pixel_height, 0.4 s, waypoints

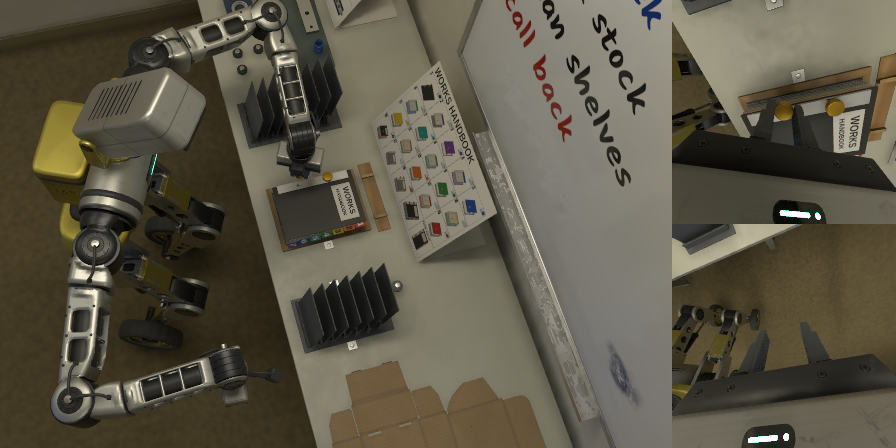R -110 1669 249, 0 100 0, 19 0 -98, 44. L 20 1831 814, 0 100 0, 98 0 -18, 24. Base. Camera 1916, 6 94 35, 100 -6 0

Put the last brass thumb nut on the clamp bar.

R234383246 L298174083500500500476 B500500500
